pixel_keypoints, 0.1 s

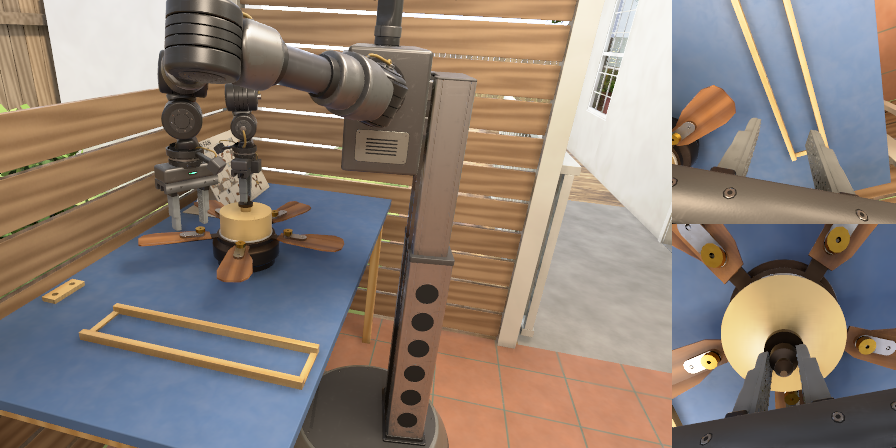R -268 -84 1350, -5 92 39, 13 -38 92, 26. L -298 -8 929, -6 92 39, -71 24 -66, 48. Base. Camera 1436, 6 -92 -39

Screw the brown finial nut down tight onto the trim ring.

R409400501405460506413456496 L350408500
